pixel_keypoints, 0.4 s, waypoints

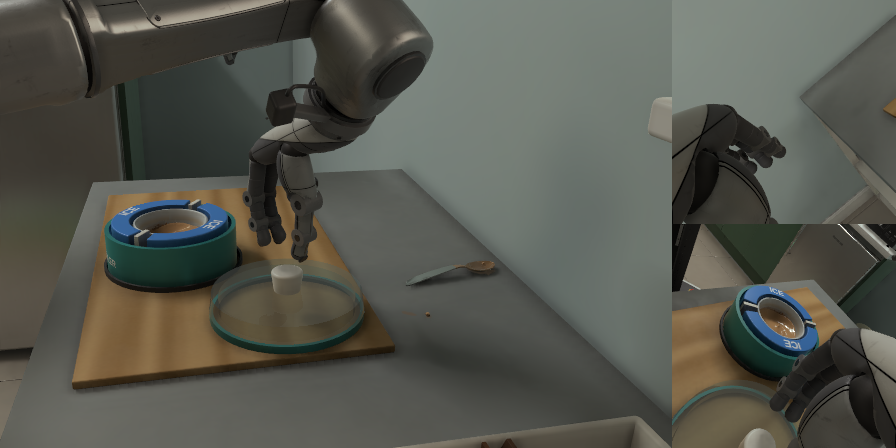R -53 15 692, -3 93 37, -59 -31 74, 33, tips 14 26 134, 25 75 136, 7 75 136, -11 44 71. L -251 -299 1207, -2 93 36, -99 2 -11, 104, tips 9 10 133, 25 -112 135, 6 -113 135, -11 -113 131. Base. Camera 1118, 2 -93 -36

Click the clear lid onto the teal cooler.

R450347498466534494435506500t500500500m500499500r500500500 L355145500324248500394249500 B500500500
